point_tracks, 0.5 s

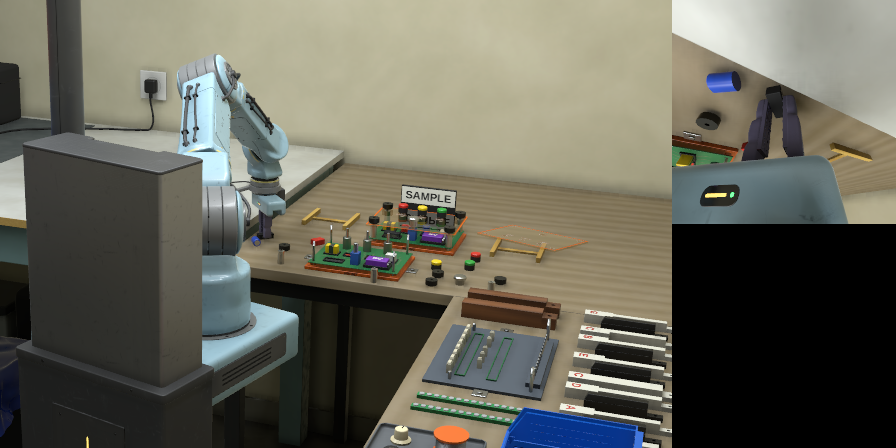R -160 13 2496, -3 95 30, -41 -28 87, 14. Base. Camera 775, 4 -95 -30
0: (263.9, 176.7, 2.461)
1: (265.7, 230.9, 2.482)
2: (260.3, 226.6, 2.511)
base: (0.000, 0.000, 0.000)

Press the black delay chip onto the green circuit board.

0: (265.7, 169.4, 2.451)
1: (266.3, 223.0, 2.478)
2: (263.3, 220.4, 2.495)
